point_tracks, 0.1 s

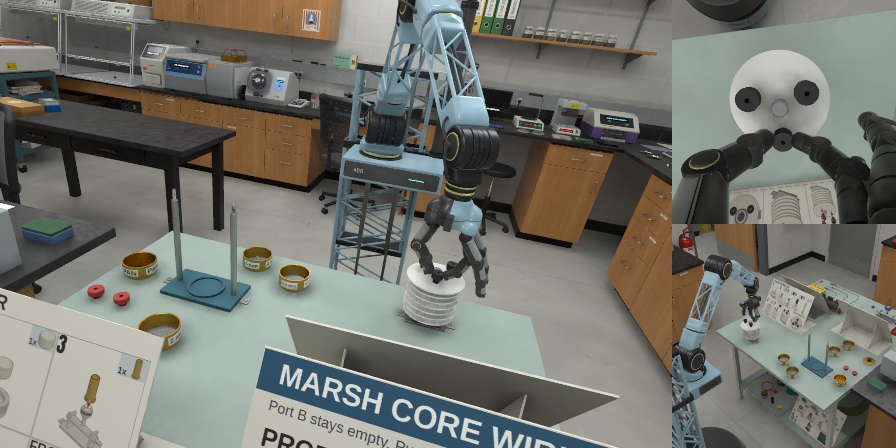R 232 101 902, -11 90 43, 90 27 -34, 19, tips 0 -23 175, 30 94 177, 0 18 176, -30 95 176. Base. Camera 619, 11 -90 -43
0: (451.0, 219.5, 0.851)
1: (430.2, 265.4, 0.909)
2: (447.3, 270.7, 0.895)
3: (0.000, -0.023, 0.175)
4: (0.030, 0.094, 0.177)
5: (0.000, 0.018, 0.176)
6: (-0.030, 0.095, 0.176)
base: (0.000, 0.000, 0.000)

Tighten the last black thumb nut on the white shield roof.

0: (451.1, 219.7, 0.851)
1: (434.0, 266.3, 0.907)
2: (443.7, 269.9, 0.897)
3: (0.000, -0.005, 0.167)
5: (0.000, -0.008, 0.164)
